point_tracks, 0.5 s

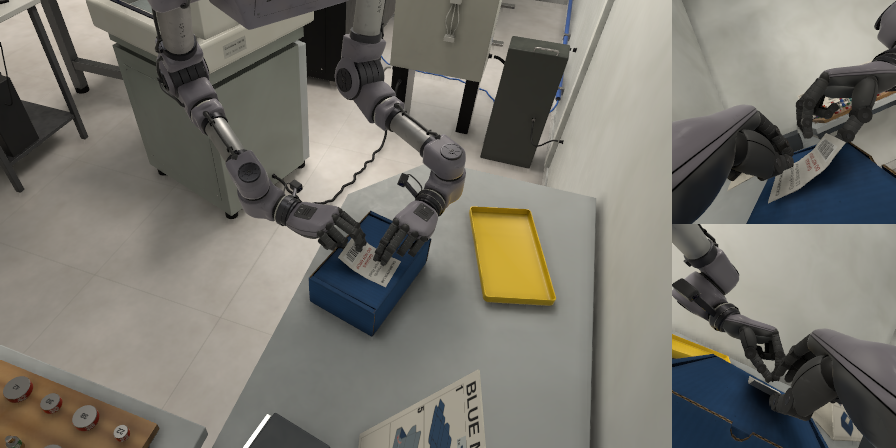R 35 42 1045, 67 68 29, 57 -23 -79, 25, tips 15 26 125, 22 66 126, 5 66 125, -11 40 66, -27 38 59. L 94 65 1039, -54 83 18, 27 -3 96, 0, tips 16 -46 123, 21 -58 126, 5 -52 126, -11 -41 60, -27 -38 55. Base. Camera 1695, 1 -70 -71
0: (312.0, 203.0, 1.010)
1: (345.8, 245.9, 1.063)
2: (359.0, 241.6, 1.027)
3: (0.015, 0.026, 0.125)
4: (0.022, 0.066, 0.126)
5: (0.005, 0.066, 0.125)
6: (-0.011, 0.040, 0.066)
7: (-0.027, 0.038, 0.059)
10: (414.7, 206.0, 1.018)
11: (382.2, 254.7, 1.049)
12: (380.4, 255.7, 1.030)
13: (0.016, -0.046, 0.123)
14: (0.021, -0.058, 0.126)
15: (0.005, -0.052, 0.126)
16: (-0.011, -0.041, 0.060)
17: (-0.027, -0.038, 0.055)
base: (0.000, 0.000, 0.000)

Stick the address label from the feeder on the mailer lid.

0: (312.1, 203.0, 1.010)
1: (346.0, 245.9, 1.063)
2: (359.2, 241.6, 1.027)
10: (413.3, 211.6, 1.028)
11: (381.1, 259.7, 1.059)
12: (379.3, 260.7, 1.040)
13: (0.016, -0.046, 0.124)
14: (0.022, -0.057, 0.125)
16: (-0.012, -0.041, 0.061)
17: (-0.027, -0.039, 0.055)
